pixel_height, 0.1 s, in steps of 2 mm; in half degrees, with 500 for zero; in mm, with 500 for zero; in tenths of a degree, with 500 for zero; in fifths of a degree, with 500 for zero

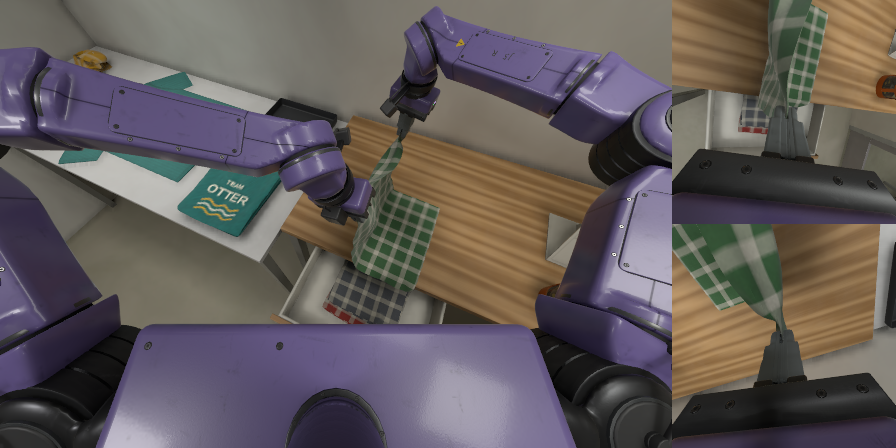R 177 403 493, 7 98 16, -81 -3 58, 2. L 47 391 230, 39 91 16, 86 -29 -42, 2. Base. Head 0 62. Camera 1521, 0 88 47, 100 0 0

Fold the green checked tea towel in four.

R395135547500500500498 L350216553501500503502 B500500500
